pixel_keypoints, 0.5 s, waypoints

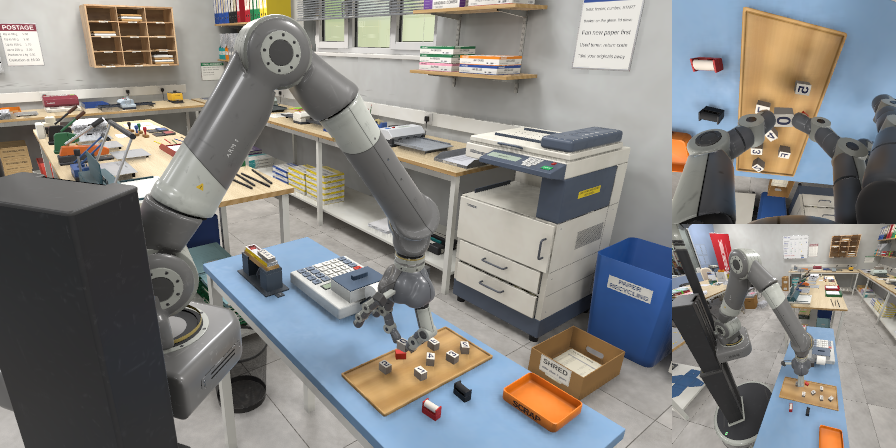R 145 244 1014, -1 92 39, -68 -29 67, 18, tips 0 -22 175, 30 106 170, 0 19 177, -30 106 170. Base. Camera 694, 0 -93 -36

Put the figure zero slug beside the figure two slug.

R540536568551601584546593576t500508497i500491505m500487495r500491505 B500500500
